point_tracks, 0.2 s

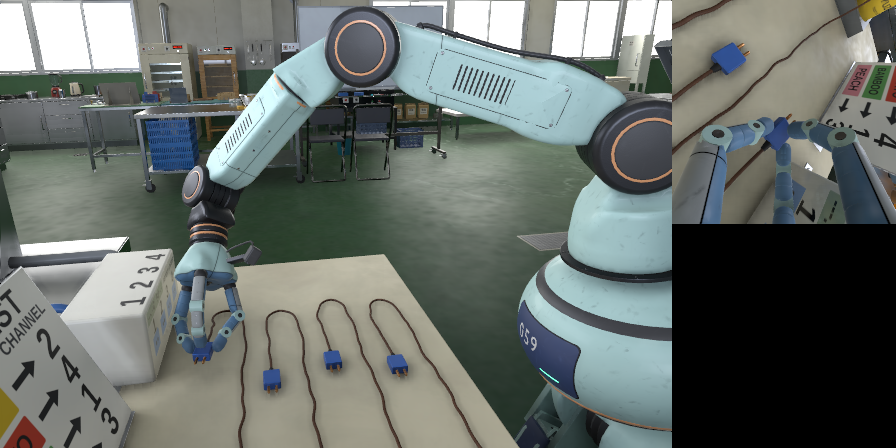R -195 172 697, 6 90 -42, -85 -18 -50, 21, tips 0 -21 146, 11 6 143, -19 10 146. Base. Camera 445, -2 -95 -32
0: (206.3, 263.7, 0.748)
1: (215.6, 341.3, 0.707)
2: (188.0, 339.8, 0.686)
3: (0.000, -0.021, 0.146)
4: (0.011, 0.006, 0.143)
5: (-0.019, 0.010, 0.146)
base: (0.000, 0.000, 0.000)

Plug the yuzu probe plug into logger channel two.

0: (213.4, 254.4, 0.753)
1: (210.3, 331.3, 0.707)
2: (192.8, 329.0, 0.697)
3: (0.000, -0.016, 0.144)
5: (-0.014, 0.003, 0.143)
